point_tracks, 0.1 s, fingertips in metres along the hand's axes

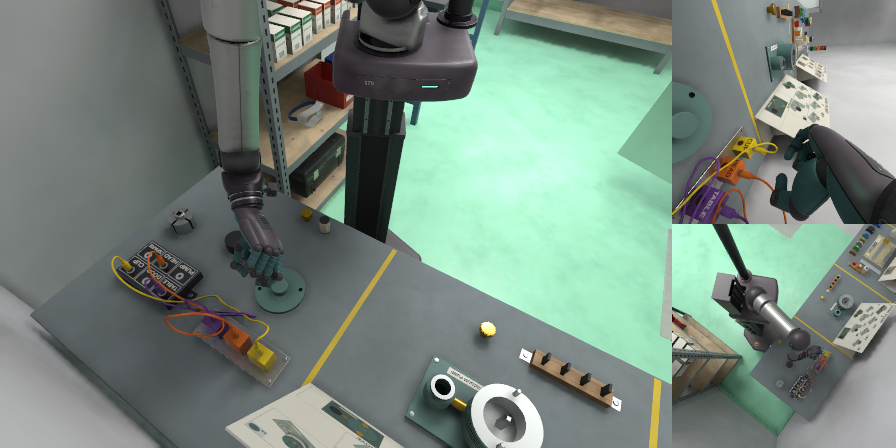R -163 109 684, -40 91 9, 84 40 -36, 11, tips 17 29 106, 17 65 108, 7 43 74, -10 40 66, -21 39 59. Base. Camera 752, 0 -64 -77
0: (272.3, 222.9, 0.673)
1: (241.7, 277.8, 0.690)
2: (254.0, 285.4, 0.679)
3 thumb: (0.017, 0.029, 0.106)
4 index: (0.017, 0.065, 0.108)
5 middle: (0.007, 0.043, 0.074)
6 ring: (-0.010, 0.040, 0.066)
7 little: (-0.021, 0.039, 0.059)
base: (0.000, 0.000, 0.000)

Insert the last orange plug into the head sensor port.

0: (278.4, 198.2, 0.654)
1: (254.6, 253.7, 0.693)
2: (267.2, 260.9, 0.682)
5 middle: (0.007, 0.044, 0.074)
6 ring: (-0.010, 0.040, 0.065)
